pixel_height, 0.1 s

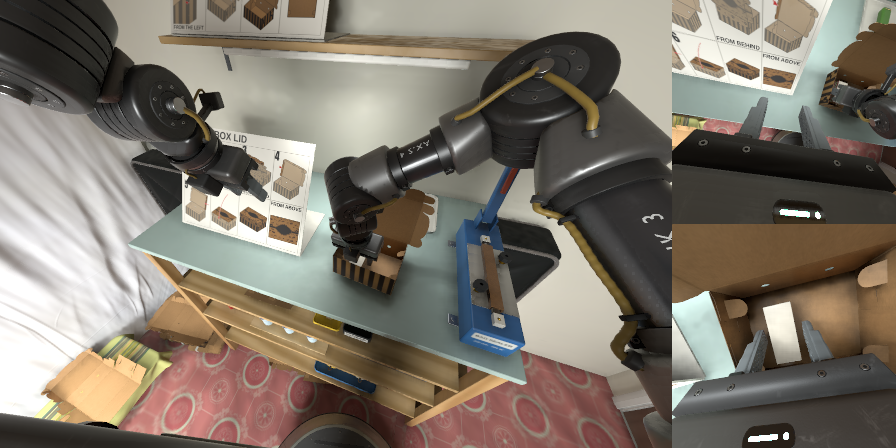R 62 482 379, 14 95 28, 90 0 -44, 50. L -166 257 359, 18 87 47, 93 0 -36, 45. Base. Camera 511, 0 69 72, 100 0 0

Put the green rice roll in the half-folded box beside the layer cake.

R360244074501500500500 L248190255 B500500500
